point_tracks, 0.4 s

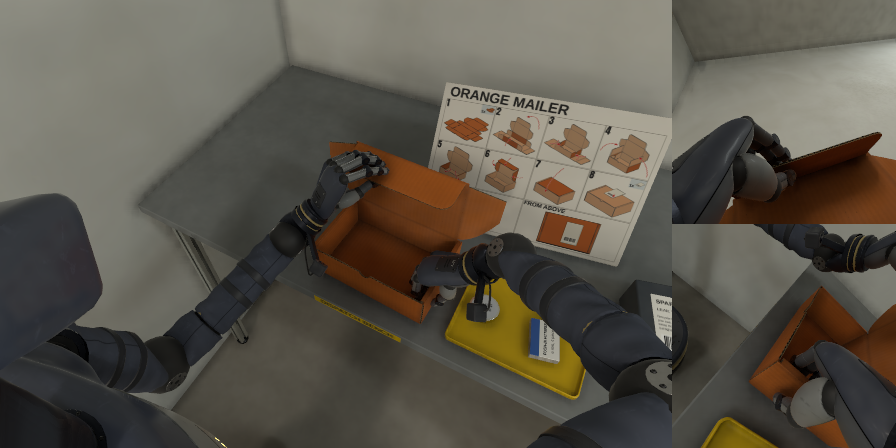R 184 148 868, 7 63 78, -88 -32 34, 4, tips 15 41 122, 21 60 125, 4 59 125, -12 57 119, -27 58 109. L 82 -94 815, 91 -36 20, 7 62 78, 0, tips 15 -40 124, 21 -53 124, 4 -54 125, -13 -54 123, -27 -54 109. Base. Camera 1675, -7 -63 -78
0: (436.5, 265.4, 0.775)
1: (435.8, 302.0, 0.864)
2: (424.2, 297.3, 0.872)
3: (0.015, 0.041, 0.122)
4: (0.021, 0.060, 0.125)
5: (0.004, 0.059, 0.125)
6: (-0.012, 0.057, 0.119)
7: (-0.027, 0.058, 0.109)
10: (319.3, 194.3, 0.791)
11: (379.9, 175.3, 0.823)
12: (380.0, 167.5, 0.807)
13: (0.015, -0.040, 0.124)
14: (0.021, -0.053, 0.124)
15: (0.004, -0.054, 0.125)
16: (-0.013, -0.054, 0.123)
17: (-0.027, -0.054, 0.109)
base: (0.000, 0.000, 0.000)

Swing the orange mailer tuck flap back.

0: (436.4, 265.2, 0.775)
1: (435.0, 301.4, 0.865)
2: (425.2, 297.5, 0.872)
3: (0.014, 0.066, 0.110)
4: (0.020, 0.043, 0.119)
5: (0.004, 0.052, 0.121)
6: (-0.011, 0.054, 0.118)
7: (-0.028, 0.058, 0.108)
10: (319.5, 173.4, 0.767)
11: (380.6, 169.2, 0.816)
12: (382.2, 159.5, 0.803)
13: (0.013, -0.053, 0.119)
14: (0.020, -0.047, 0.121)
15: (0.004, -0.049, 0.123)
16: (-0.011, -0.045, 0.118)
17: (-0.027, -0.053, 0.109)
